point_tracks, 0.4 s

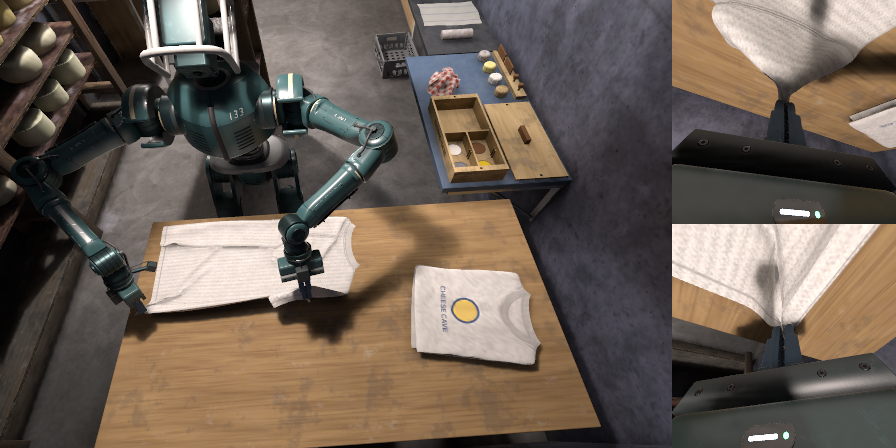R -589 254 1029, 4 74 67, 75 42 -51, 4. L -80 189 927, 10 85 52, 97 -21 15, 2. Base. Camera 1060, -3 -52 -85
0: (121.5, 282.2, 0.949)
1: (138.1, 304.9, 1.036)
2: (141.7, 309.3, 1.023)
10: (298.3, 257.3, 0.865)
11: (309.5, 291.4, 0.929)
12: (301.4, 293.4, 0.926)
base: (0.000, 0.000, 0.000)

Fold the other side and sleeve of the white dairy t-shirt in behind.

0: (121.7, 278.0, 0.952)
1: (137.5, 302.0, 1.036)
2: (141.4, 306.6, 1.022)
10: (298.1, 244.9, 0.875)
11: (308.8, 280.1, 0.937)
12: (301.7, 281.9, 0.934)
